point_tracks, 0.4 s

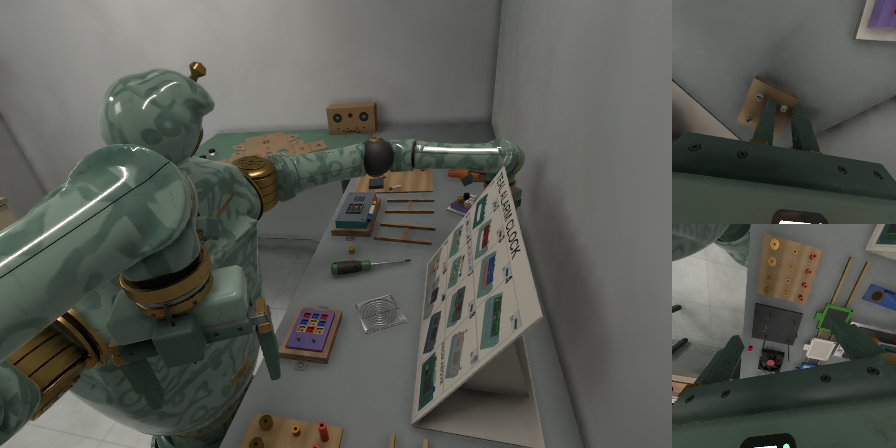R -125 160 393, 11 85 52, 97 -20 12, 110. L 401 27 968, 12 84 52, 88 -34 34, 20. Base. Camera 1404, -12 -85 -51
0: (176.0, 290.7, 0.330)
1: (149.2, 394.4, 0.385)
2: (276.6, 362.9, 0.400)
10: (497.5, 191.9, 0.905)
11: (498.5, 231.0, 0.975)
12: (486.9, 236.5, 0.961)
base: (0.000, 0.000, 0.000)

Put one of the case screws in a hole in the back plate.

0: (175.8, 290.7, 0.330)
1: (149.1, 394.4, 0.385)
2: (276.4, 362.9, 0.400)
10: (497.4, 191.5, 0.905)
11: (495.5, 232.0, 0.971)
12: (489.8, 234.7, 0.964)
